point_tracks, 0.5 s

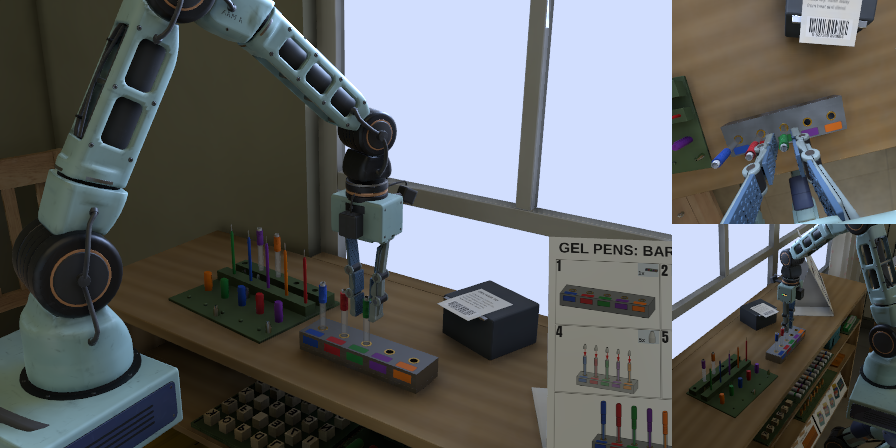R 48 127 1220, 1 94 34, 79 20 -58, 23. Camera 644, -1 -94 -34
0: (365.7, 232.4, 1.179)
1: (354.6, 300.0, 1.232)
2: (376.8, 307.1, 1.208)

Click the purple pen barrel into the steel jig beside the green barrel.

0: (364.5, 210.6, 1.169)
1: (353.2, 279.8, 1.222)
2: (375.6, 286.5, 1.197)
